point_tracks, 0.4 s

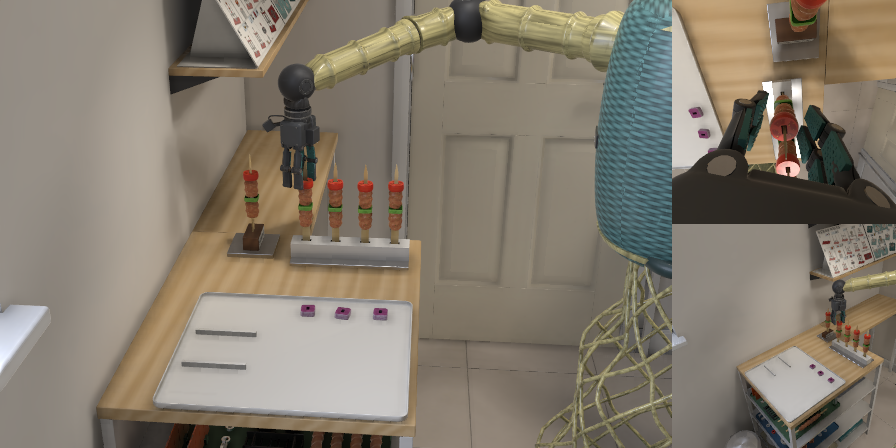R -87 -112 2182, 1 90 43, 46 -38 80, 50. Base. Camera 1049, 0 -90 -43
0: (297.2, 128.0, 2.131)
1: (291.2, 180.9, 2.154)
2: (305.7, 171.0, 2.210)
base: (0.000, 0.000, 0.000)

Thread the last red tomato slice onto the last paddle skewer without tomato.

0: (297.2, 105.3, 2.107)
1: (291.0, 159.1, 2.130)
2: (305.7, 149.5, 2.186)
